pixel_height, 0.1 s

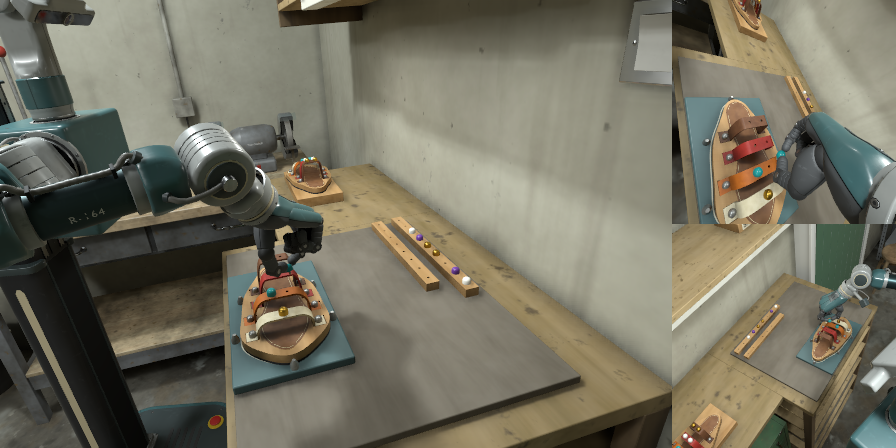R -93 305 520, 2 100 0, 53 -2 85, 2, tips 18 33 107, 18 56 109, 6 45 63, -10 43 57, -22 41 51. Base. Camera 415, -3 41 91, 100 8 0

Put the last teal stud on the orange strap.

R286279098500499501498t501506497i501494497m500500500r500500500l501500501 B500500500
